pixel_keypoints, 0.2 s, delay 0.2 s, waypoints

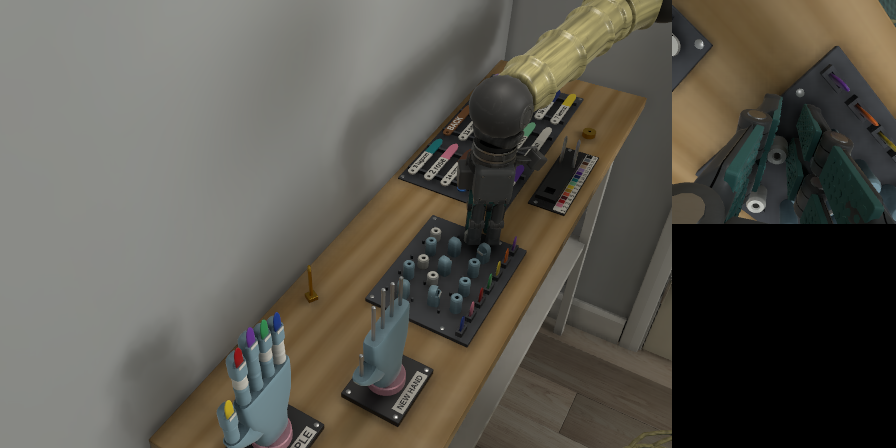R 236 9 1119, 3 74 67, -4 67 -74, 16. Camera 791, -3 -74 -67

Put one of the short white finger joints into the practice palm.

R653412496644495490646508501
